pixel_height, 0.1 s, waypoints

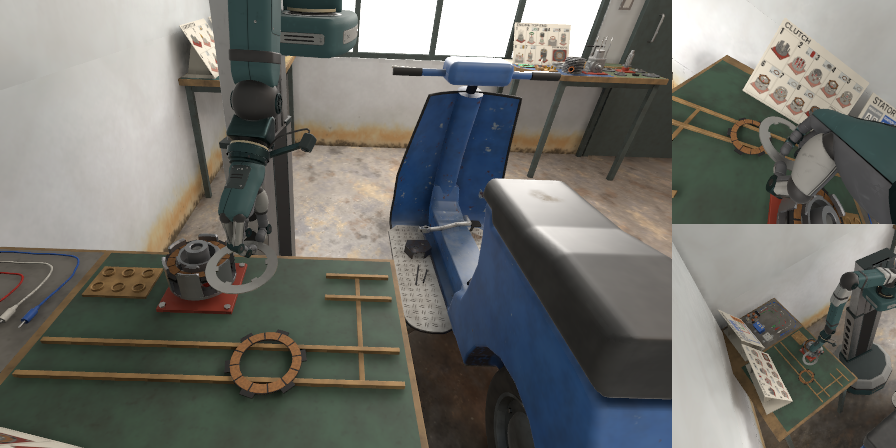R -118 365 468, 13 99 -8, -34 -3 -94, 7, tips 17 28 105, 19 55 108, 7 44 67. Base. Camera 499, 2 55 83, 100 -3 0

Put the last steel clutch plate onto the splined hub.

R220229133500507501497t500501500i501496497m500500500 B500500500
